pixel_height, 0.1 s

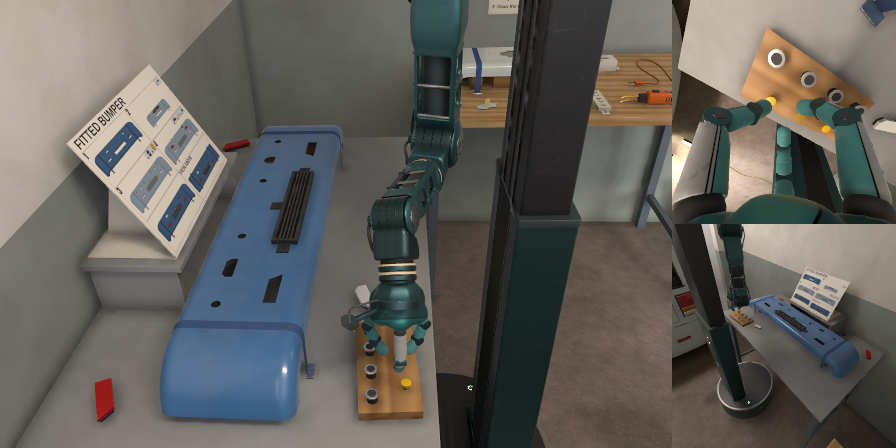R 62 752 708, -1 100 1, 0 -1 100, 35, tips 0 -26 152, 22 13 153, -22 13 153. Base. Camera 845, -3 56 83, 100 6 0

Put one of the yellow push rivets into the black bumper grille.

R405366074499498499501t500500501i500500500m500500500 B500500500
